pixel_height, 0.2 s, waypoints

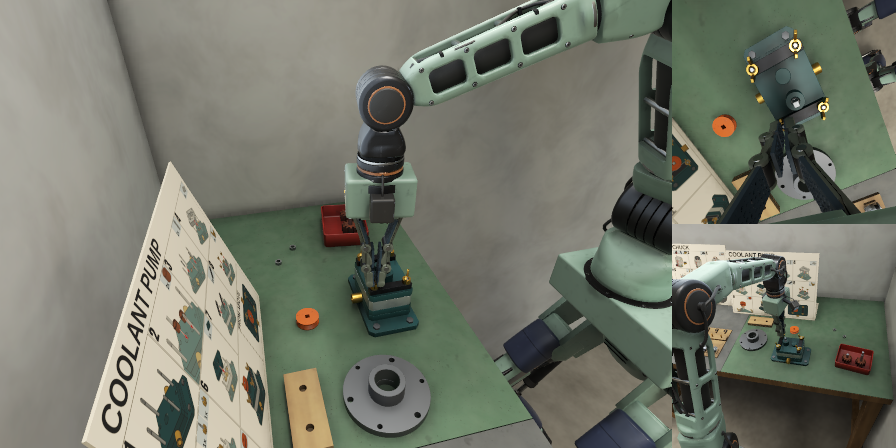R 55 414 495, 0 100 0, 100 0 1, 4. Base. Camera 522, -1 54 84, 100 2 0

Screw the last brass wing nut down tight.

R374272106500503500512 B500500500
